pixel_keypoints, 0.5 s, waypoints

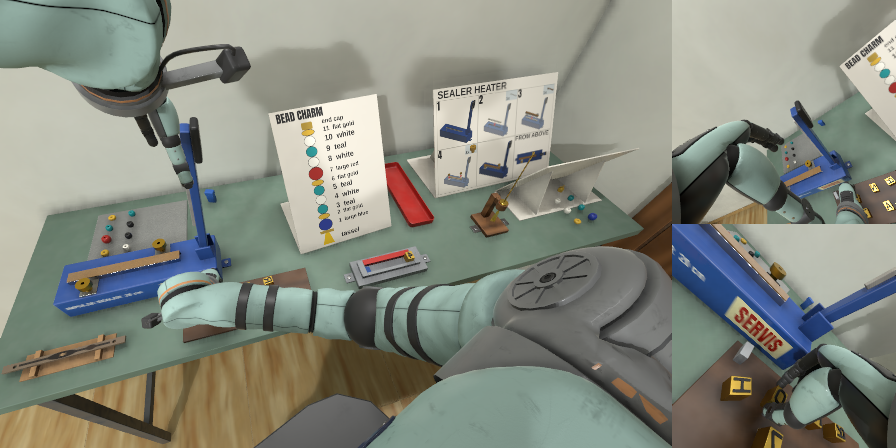R -261 161 683, -2 65 76, -16 -75 64, 12, tips 13 23 105, 13 57 106, 6 36 62. L -194 -80 371, -3 65 76, 59 62 -51, 81, tips 13 10 103, 18 -89 104, 3 -90 105. Base. Camera 661, 3 -65 -76

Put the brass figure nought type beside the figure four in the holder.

R363565501379616506380604495t500510497i501489497m500500498 L286234500 B500500500
